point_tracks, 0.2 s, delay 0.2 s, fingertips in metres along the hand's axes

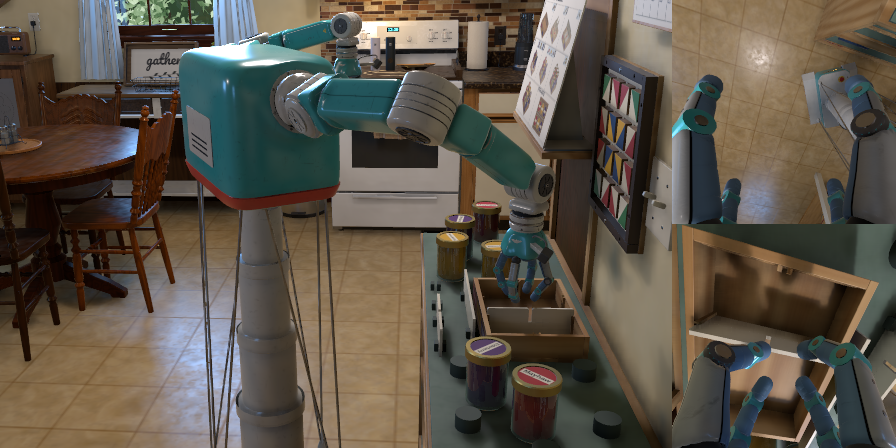R 344 126 1407, 1 95 33, -82 -18 55, 36, tips 0 -25 123, 25 0 123, 0 24 123, -24 0 123. L 33 -341 2137, 2 95 32, 83 16 -53, 126, tips 0 73 123, 73 0 123, 0 -73 123, -73 0 123. Base. Camera 687, -2 -95 -32
0: (524.7, 230.2, 1.368)
1: (534.8, 294.5, 1.391)
2: (506.2, 287.7, 1.422)
3 thumb: (0.000, -0.025, 0.123)
4 index: (0.025, 0.000, 0.123)
5 middle: (0.000, 0.024, 0.123)
6 ring: (-0.024, 0.000, 0.123)
10: (346.0, 58.9, 2.099)
11: (368.8, 104.2, 2.098)
12: (325.2, 100.2, 2.176)
13 thumb: (0.000, 0.073, 0.123)
14 index: (0.073, 0.000, 0.123)
15 middle: (0.000, -0.073, 0.123)
16 ring: (-0.073, 0.000, 0.123)
base: (0.000, 0.000, 0.000)

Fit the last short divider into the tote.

0: (477.5, 228.0, 1.373)
1: (489.9, 288.3, 1.413)
2: (458.8, 289.0, 1.412)
3 thumb: (0.000, -0.026, 0.123)
4 index: (0.026, 0.000, 0.123)
5 middle: (0.000, 0.026, 0.123)
6 ring: (-0.025, 0.000, 0.123)
10: (345.9, 58.9, 2.099)
11: (368.7, 104.2, 2.098)
12: (325.1, 100.1, 2.176)
